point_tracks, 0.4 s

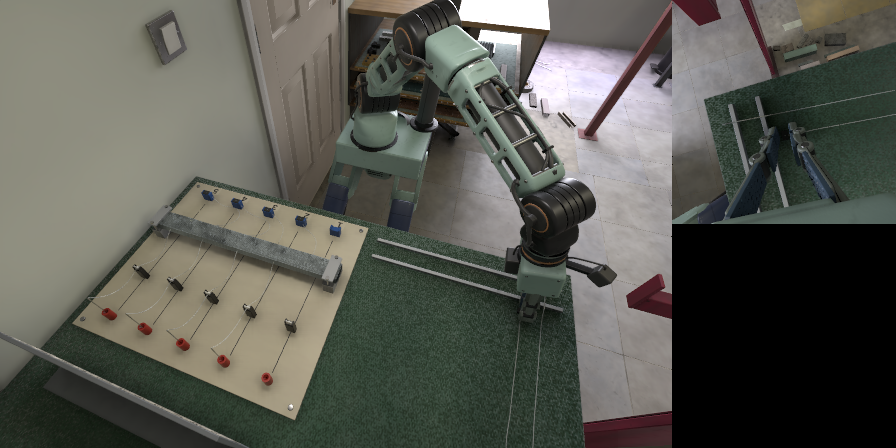R 379 165 651, 26 67 69, -36 74 -58, 19. Base. Camera 644, -2 -62 -78
0: (536.0, 272.1, 0.567)
1: (526.5, 297.9, 0.662)
2: (526.0, 315.3, 0.639)
base: (0.000, 0.000, 0.000)

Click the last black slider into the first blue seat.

0: (536.1, 272.0, 0.567)
1: (526.4, 302.0, 0.656)
2: (526.2, 310.9, 0.645)
